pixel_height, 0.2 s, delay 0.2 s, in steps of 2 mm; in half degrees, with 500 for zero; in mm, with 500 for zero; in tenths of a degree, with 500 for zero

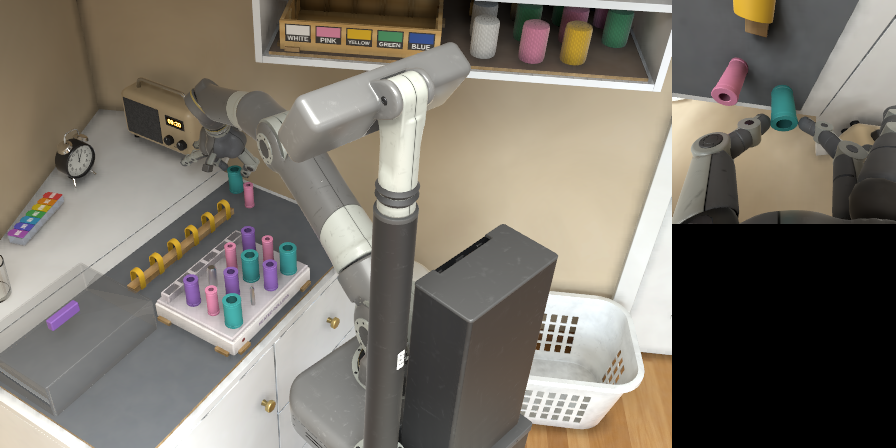R -249 1106 1614, 10 91 39, -93 -5 37, 38, tips 0 -31 176, 30 125 157, 0 30 178, -30 120 161. Base. Camera 1986, 1 62 78, 100 -1 0

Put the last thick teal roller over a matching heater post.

R233169436500500500481t500505499i500497502m500492498r500503497 B500500500
